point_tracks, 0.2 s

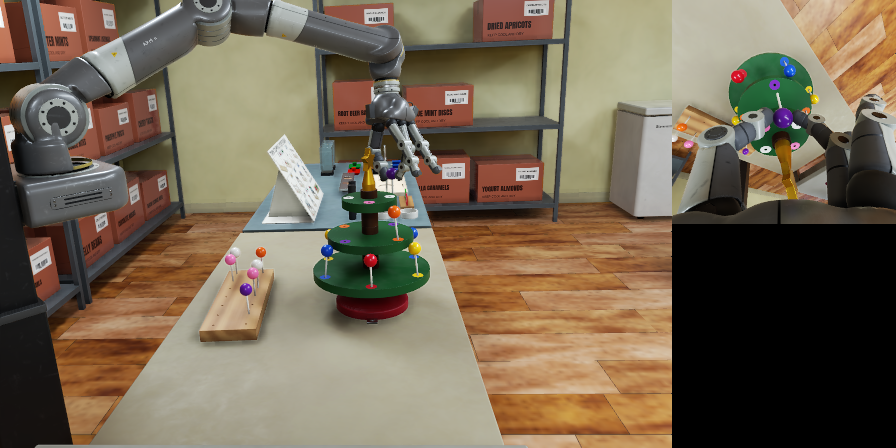R 130 -123 1353, 8 99 9, 64 2 -77, 23, tips 0 -26 176, 30 106 171, 0 20 178, -30 100 174. Base. Camera 580, -4 -96 -28
0: (387.6, 117.6, 1.343)
1: (384.7, 170.3, 1.370)
2: (398.0, 169.3, 1.336)
3: (0.000, -0.026, 0.176)
4: (0.030, 0.106, 0.171)
5: (0.000, 0.020, 0.178)
6: (-0.030, 0.100, 0.174)
base: (0.000, 0.000, 0.000)

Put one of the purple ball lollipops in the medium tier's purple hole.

0: (387.5, 117.6, 1.343)
1: (386.7, 170.1, 1.364)
2: (395.5, 169.5, 1.343)
3: (0.000, -0.021, 0.174)
4: (0.030, 0.112, 0.168)
5: (0.000, 0.012, 0.175)
